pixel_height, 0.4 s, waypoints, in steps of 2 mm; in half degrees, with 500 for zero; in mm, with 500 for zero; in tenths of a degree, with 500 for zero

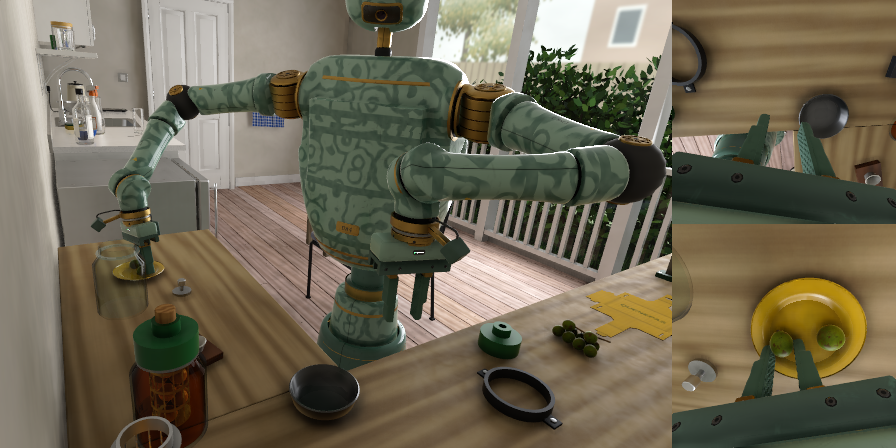R -447 481 980, 15 99 -6, -71 15 69, 24. L 124 322 565, 0 100 0, -96 0 -27, 35. Base. Camera 1304, 2 32 95, 100 -7 0

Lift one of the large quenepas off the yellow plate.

R146256427500500500497 L402310491 B500500500
